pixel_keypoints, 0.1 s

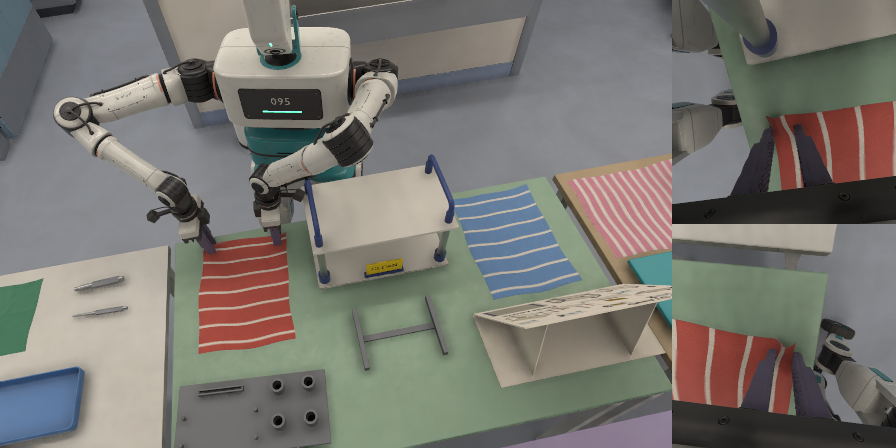R -372 65 1364, 15 57 81, -12 -80 58, 22. L -176 37 1372, 2 59 81, 13 80 -58, 28. Base. Camera 1142, -5 -58 -81

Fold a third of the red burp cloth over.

R359500501375540503375526499 L436484500441527502441511498 B500500500
